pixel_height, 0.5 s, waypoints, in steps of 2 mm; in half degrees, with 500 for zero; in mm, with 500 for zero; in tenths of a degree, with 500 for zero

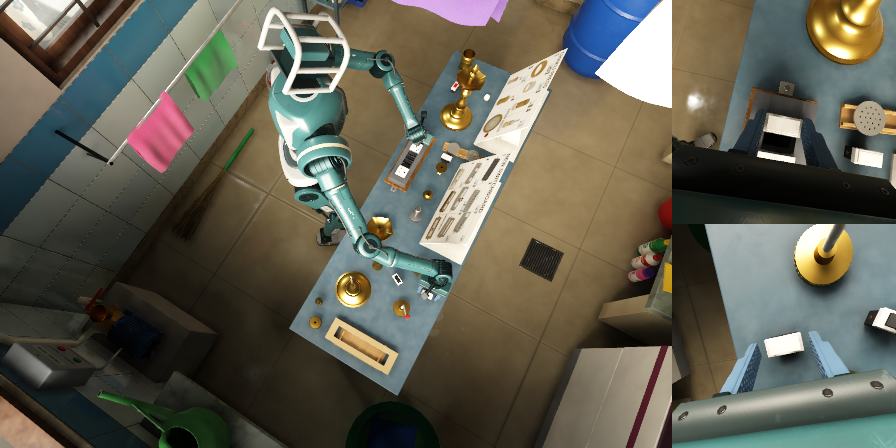R 265 1637 227, -14 96 -24, -88 -1 47, 61. L 286 1615 925, 26 86 43, 86 0 -51, 44. Base. Camera 2437, -6 95 31, 100 6 0

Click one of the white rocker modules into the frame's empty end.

R427293399500500500479 L421135411500500500511 B500500500
